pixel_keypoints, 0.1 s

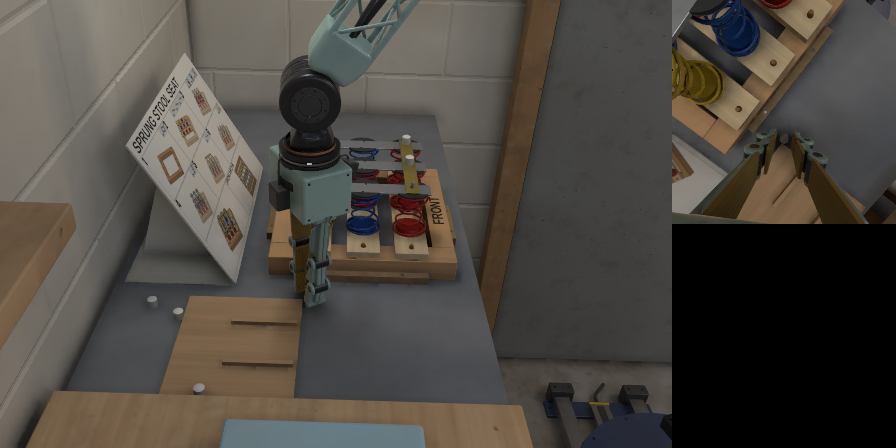R -44 102 1106, -2 84 55, 49 49 -72, 30. Base. Camera 1575, 2 -84 -55

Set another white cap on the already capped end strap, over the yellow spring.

R473499500470585490476595510 B500500500
